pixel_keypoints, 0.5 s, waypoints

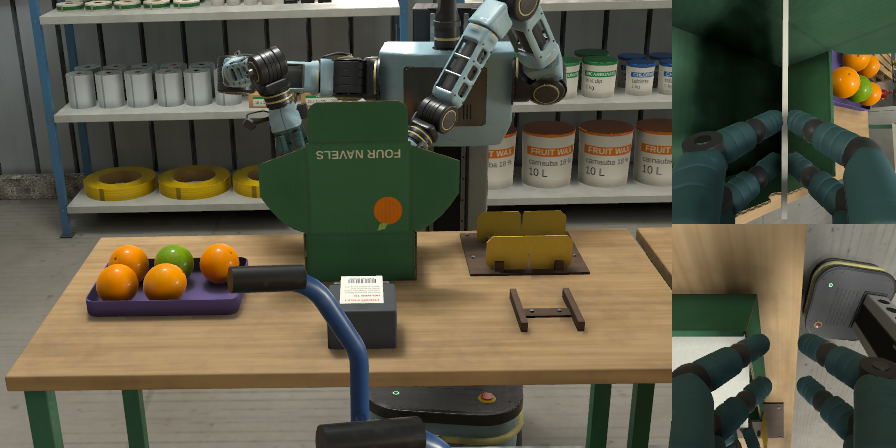R -79 -135 2028, 29 89 35, 2 -37 93, 19, tips 19 -18 131, 19 18 131, -19 18 131, -19 -17 131. L 80 -65 1945, -62 76 -20, -73 -65 -23, 0, tips 19 8 131, 19 -7 130, -19 -7 130, -19 8 130. Base. Camera 792, -3 -93 -36

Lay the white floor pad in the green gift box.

R446330500463411499464401502t500500501i500500500m500500500r500500500 L570393501532451501541463502t500490495i500510496m500511496r500484491 B500500500
